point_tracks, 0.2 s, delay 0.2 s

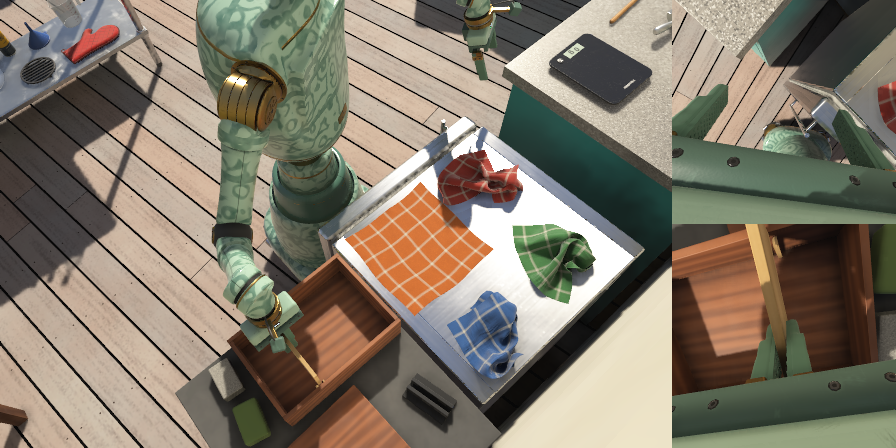R -98 250 1086, 28 64 72, -77 60 -23, 7. L 402 -435 1376, 38 53 75, -33 84 -43, 110. Base. Camera 1177, -10 -48 -87
0: (266.2, 313.3, 0.999)
1: (293.0, 338.5, 1.089)
2: (282.7, 346.9, 1.083)
10: (479.1, 20.9, 1.286)
11: (481.7, 76.2, 1.348)
12: (492.0, 41.4, 1.404)
base: (0.000, 0.000, 0.000)

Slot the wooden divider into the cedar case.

0: (267.3, 315.1, 1.008)
1: (292.5, 341.1, 1.096)
2: (285.0, 347.3, 1.092)
10: (479.2, 20.9, 1.286)
11: (481.8, 76.1, 1.349)
12: (492.0, 41.4, 1.404)
